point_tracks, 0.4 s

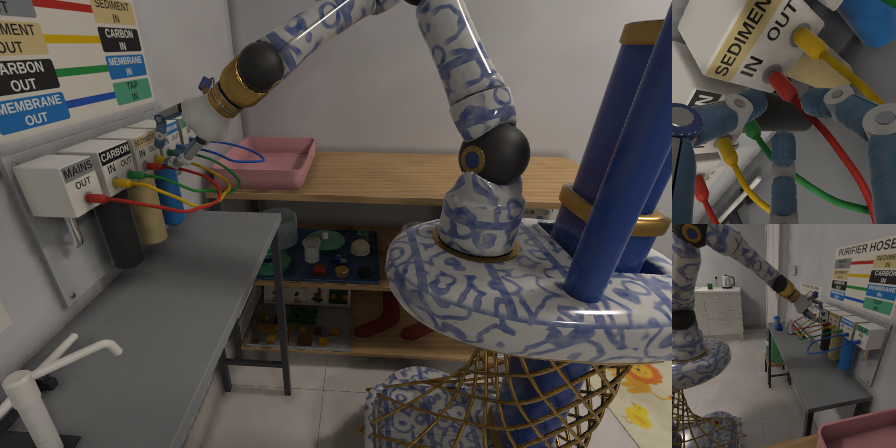R -321 -142 674, -79 46 41, 61 66 43, 28, tips 0 -22 147, 19 11 147, -19 11 147. Base. Camera 1226, 1 -89 -46
0: (209.5, 113.7, 0.625)
1: (159.9, 140.8, 0.663)
2: (180.0, 159.3, 0.684)
3: (0.000, -0.022, 0.147)
4: (0.019, 0.011, 0.147)
5: (-0.019, 0.011, 0.147)
base: (0.000, 0.000, 0.000)

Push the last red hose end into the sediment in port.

0: (204.9, 117.8, 0.630)
1: (157.1, 145.5, 0.670)
2: (175.0, 161.8, 0.689)
3: (0.000, -0.019, 0.147)
4: (0.017, 0.010, 0.147)
5: (-0.017, 0.010, 0.147)
